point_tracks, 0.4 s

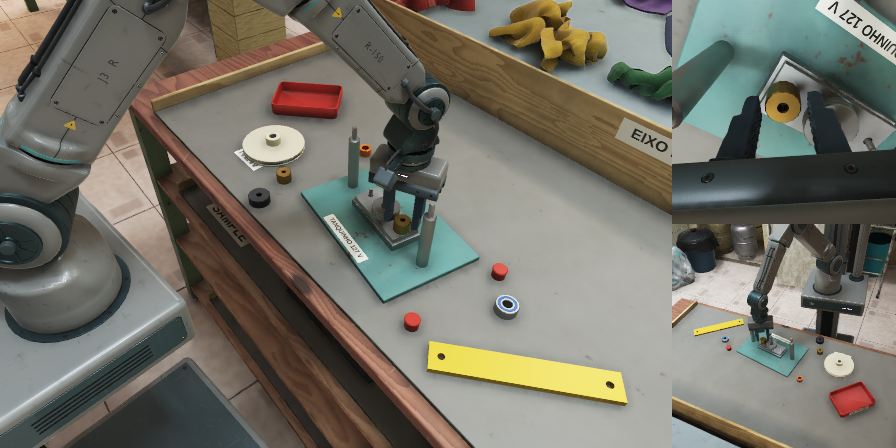R 111 -12 847, 1 71 70, -90 -30 31, 37. Base. Camera 661, 0 -71 -70
0: (408.4, 158.3, 0.763)
1: (417.8, 221.1, 0.839)
2: (385.5, 211.1, 0.856)
base: (0.000, 0.000, 0.000)

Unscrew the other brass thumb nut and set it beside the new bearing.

0: (408.6, 158.3, 0.763)
1: (407.3, 217.8, 0.844)
2: (396.0, 214.3, 0.850)
